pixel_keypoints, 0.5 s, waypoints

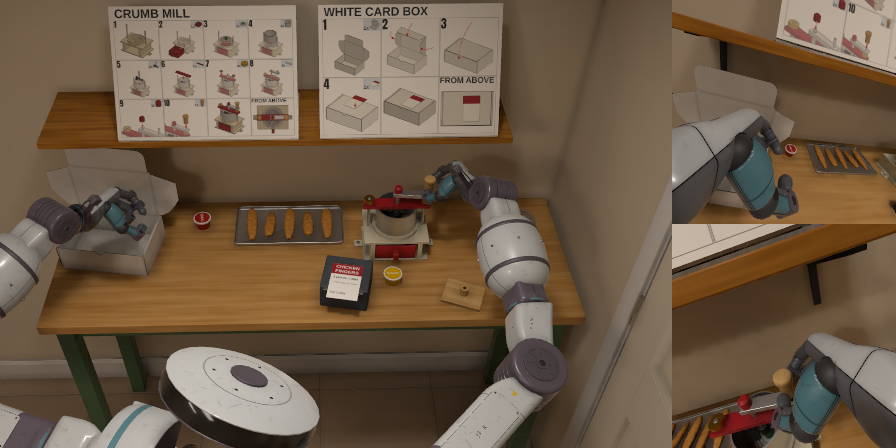R 231 -86 1933, -70 31 64, 35 -64 69, 8, tips 25 37 133, 27 74 135, 9 56 78. L -462 -4 1825, 69 42 59, 19 68 -71, 22, tips 24 -29 133, 25 -88 135, 9 -54 93. Base. Camera 2303, 1 -72 -69

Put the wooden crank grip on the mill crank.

R626424500587455499590443502t500499500i500501500m500500500 L267463500310507499310486501t500500500m500500500 B500500500
